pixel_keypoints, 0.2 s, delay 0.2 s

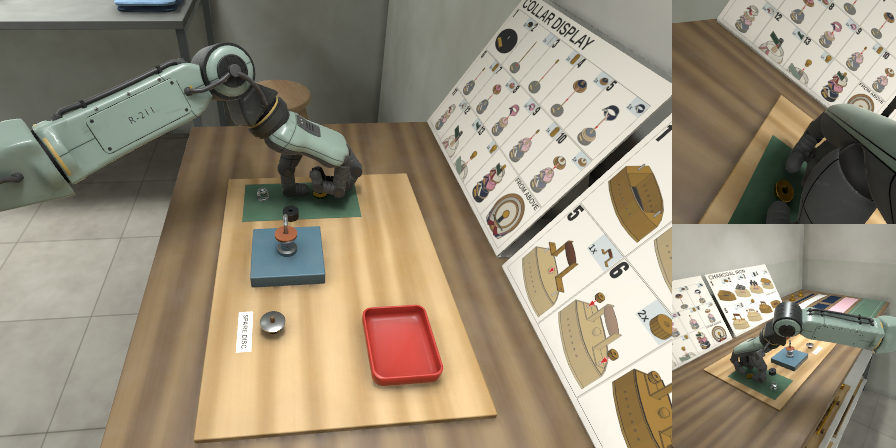R -25 -49 782, 2 76 65, 100 -8 6, 22, tips 22 28 129, 23 84 130, 8 53 86, -13 48 77. Camera 480, 3 -76 -65

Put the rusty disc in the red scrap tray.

R480334465473435469494432469t500500500i500501500m500499503r500500502
